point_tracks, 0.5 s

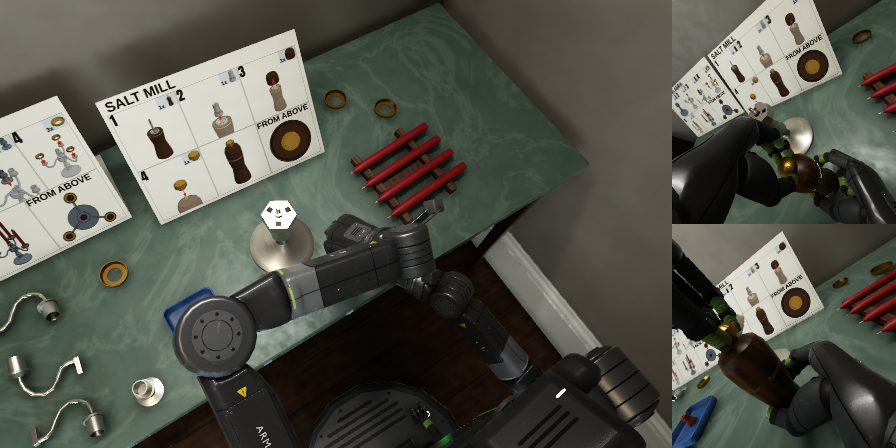R 20 92 1053, -94 27 19, -18 -90 40, 38, tips 15 20 124, 24 72 125, 7 74 125, -10 43 56, -22 42 51. L 27 47 951, -6 42 91, 76 61 -23, 18, tips 16 -30 124, 24 -64 125, 5 -62 125, -10 -40 59, -21 -40 54. Base. Camera 1055, 6 -41 -91
0: (400.3, 252.3, 1.030)
1: (347.2, 280.1, 1.041)
2: (342.2, 254.4, 1.064)
3: (0.015, 0.020, 0.124)
4: (0.024, 0.072, 0.125)
5: (0.007, 0.074, 0.125)
6: (-0.010, 0.043, 0.056)
7: (-0.022, 0.042, 0.051)
10: (355.4, 221.2, 0.842)
11: (357.1, 254.1, 0.947)
12: (341.9, 241.6, 0.955)
13: (0.016, -0.030, 0.124)
14: (0.024, -0.064, 0.125)
15: (0.005, -0.062, 0.125)
16: (-0.010, -0.040, 0.059)
17: (-0.021, -0.040, 0.054)
base: (0.000, 0.000, 0.000)

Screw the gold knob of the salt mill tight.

0: (399.8, 252.7, 1.029)
1: (346.0, 277.1, 1.044)
2: (342.3, 258.0, 1.061)
3: (0.019, 0.056, 0.112)
4: (0.022, 0.053, 0.120)
5: (0.006, 0.059, 0.121)
6: (-0.011, 0.042, 0.056)
10: (353.8, 221.8, 0.842)
11: (347.0, 253.6, 0.946)
12: (349.5, 243.2, 0.955)
13: (0.018, -0.054, 0.115)
14: (0.022, -0.051, 0.121)
15: (0.005, -0.051, 0.120)
16: (-0.010, -0.041, 0.056)
17: (-0.021, -0.041, 0.051)
